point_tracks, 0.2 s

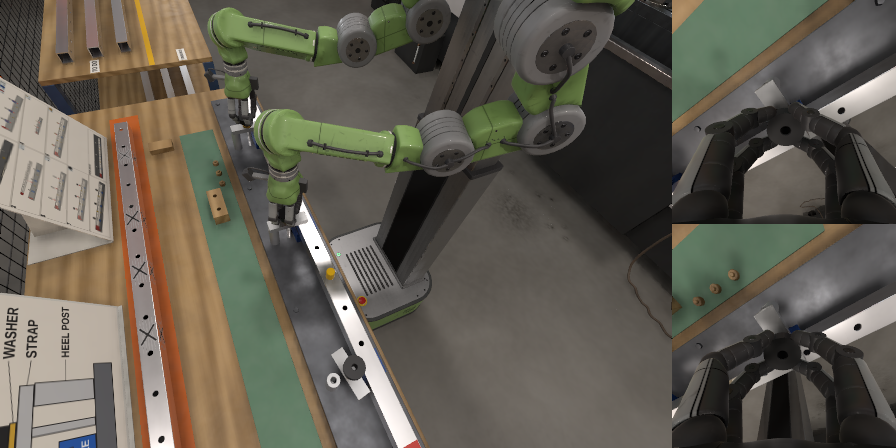R -273 -322 968, -8 55 83, 9 -83 55, 17, tips 20 -17 144, 18 16 144, -18 15 144, -18 -18 145. L -119 -24 783, -8 56 83, 19 -81 56, 12, tips 24 12 143, 18 -16 145, -18 -13 144, -18 18 145. Base. Camera 752, 8 -56 -83
0: (237.5, 79.8, 0.868)
1: (243.0, 120.3, 0.958)
2: (246.0, 112.5, 0.979)
3: (0.020, -0.017, 0.144)
4: (0.018, 0.016, 0.144)
5: (-0.018, 0.015, 0.144)
6: (-0.018, -0.018, 0.145)
10: (283.8, 180.5, 0.684)
11: (288.1, 208.2, 0.792)
12: (284.6, 218.4, 0.774)
13: (0.024, 0.012, 0.143)
14: (0.018, -0.016, 0.145)
15: (-0.018, -0.013, 0.144)
16: (-0.018, 0.018, 0.145)
base: (0.000, 0.000, 0.000)

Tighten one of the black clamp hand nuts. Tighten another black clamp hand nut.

0: (236.9, 78.8, 0.866)
1: (242.6, 118.2, 0.959)
2: (244.7, 113.2, 0.972)
3: (0.020, -0.015, 0.143)
4: (0.018, 0.011, 0.142)
5: (-0.018, 0.009, 0.143)
6: (-0.018, -0.012, 0.143)
10: (284.4, 178.8, 0.681)
11: (287.9, 208.6, 0.786)
12: (285.4, 215.2, 0.774)
13: (0.019, 0.005, 0.139)
14: (0.018, 0.001, 0.136)
15: (-0.018, 0.001, 0.135)
16: (-0.018, -0.001, 0.136)
